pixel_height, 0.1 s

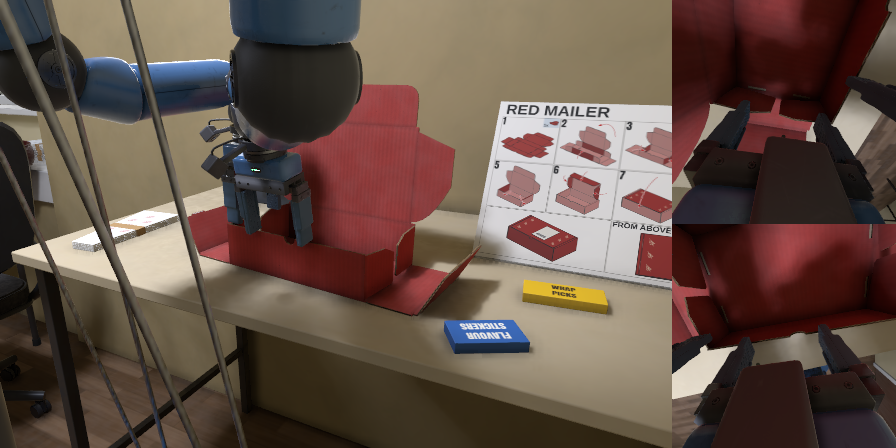R -92 239 725, 9 99 13, 83 0 -55, 93. L -147 241 851, 0 100 1, -55 1 -83, 93. Base. Camera 325, 0 30 95, 100 0 0

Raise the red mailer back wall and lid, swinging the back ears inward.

R278237071498500501501 L255215070497500501501 B500500500
